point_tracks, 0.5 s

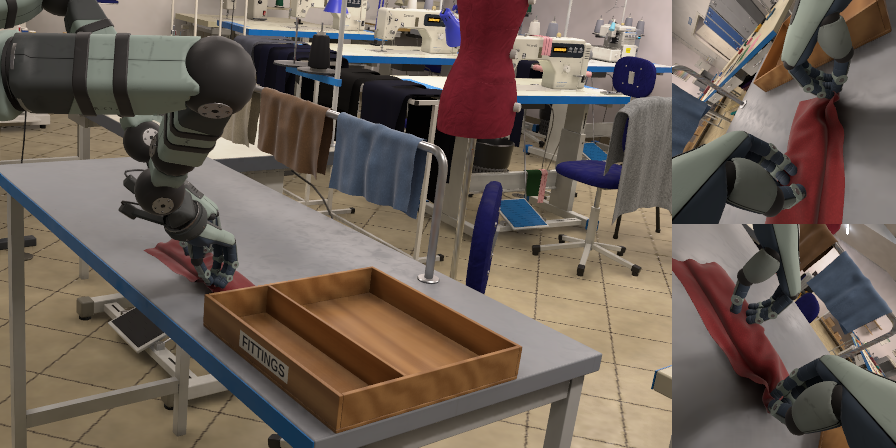R -197 87 1362, -2 93 37, 66 -26 70, 0, tips 13 38 102, 18 47 105, 3 45 104, -11 43 102. L -238 44 1471, -10 95 29, -99 -11 1, 10, tips 13 -28 105, 18 -51 105, 3 -50 105, -10 -52 102. Base. Camera 1354, 9 -95 -30
0: (207.1, 206.9, 1.317)
1: (204.6, 280.2, 1.355)
2: (214.4, 276.3, 1.369)
3: (0.013, 0.038, 0.102)
4: (0.018, 0.047, 0.105)
5: (0.003, 0.045, 0.104)
6: (-0.011, 0.043, 0.102)
10: (198.7, 180.7, 1.437)
11: (186.0, 248.0, 1.471)
12: (203.6, 249.9, 1.471)
13: (0.013, -0.028, 0.105)
14: (0.018, -0.051, 0.105)
15: (0.003, -0.050, 0.105)
16: (-0.010, -0.052, 0.102)
base: (0.000, 0.000, 0.000)

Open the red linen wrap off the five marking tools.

0: (206.5, 206.9, 1.316)
1: (203.6, 280.4, 1.353)
2: (213.4, 276.6, 1.367)
3: (0.014, 0.042, 0.100)
4: (0.017, 0.042, 0.103)
6: (-0.011, 0.044, 0.102)
10: (198.3, 181.5, 1.437)
11: (185.1, 248.7, 1.472)
12: (203.5, 250.7, 1.471)
15: (0.003, -0.053, 0.107)
16: (-0.010, -0.053, 0.102)
